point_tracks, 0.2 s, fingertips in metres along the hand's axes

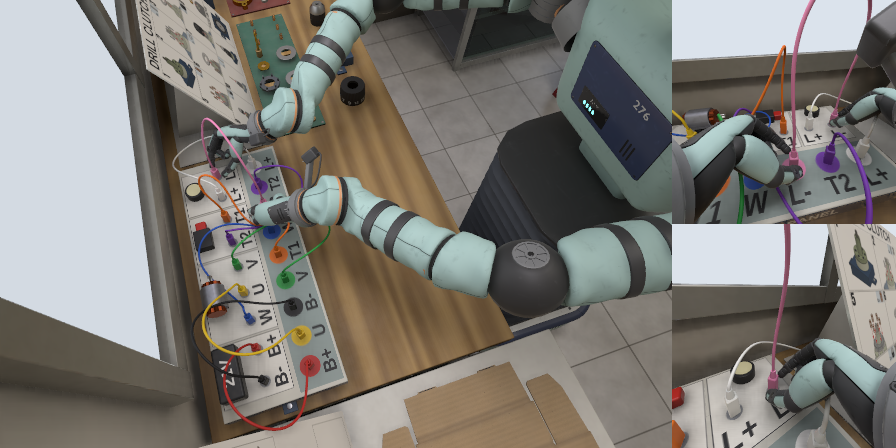R -235 -113 839, -42 80 44, -80 -55 24, 10, tips 13 23 104, 13 56 105, 5 36 62. L -135 -38 794, -27 -19 94, 88 -44 16, 11, tips 13 -23 105, 13 -56 105, 5 -36 64. Base. Camera 746, -3 -45 -89
0: (237.2, 112.3, 0.786)
1: (223.9, 170.7, 0.835)
2: (212.8, 162.9, 0.842)
3 thumb: (0.013, 0.023, 0.104)
4 index: (0.013, 0.056, 0.105)
5 middle: (0.005, 0.036, 0.062)
10: (272.4, 214.3, 0.681)
11: (271.6, 199.8, 0.796)
12: (256.9, 206.8, 0.791)
13 thumb: (0.013, -0.023, 0.105)
14 index: (0.013, -0.056, 0.105)
15 middle: (0.005, -0.036, 0.064)
base: (0.000, 0.000, 0.000)

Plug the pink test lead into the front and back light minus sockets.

0: (242.3, 100.5, 0.771)
1: (228.5, 160.8, 0.819)
2: (217.2, 152.9, 0.827)
5 middle: (0.005, 0.037, 0.062)
10: (275.4, 211.7, 0.655)
11: (274.1, 197.5, 0.770)
12: (259.1, 204.7, 0.765)
14 index: (0.013, -0.057, 0.105)
15 middle: (0.006, -0.037, 0.063)
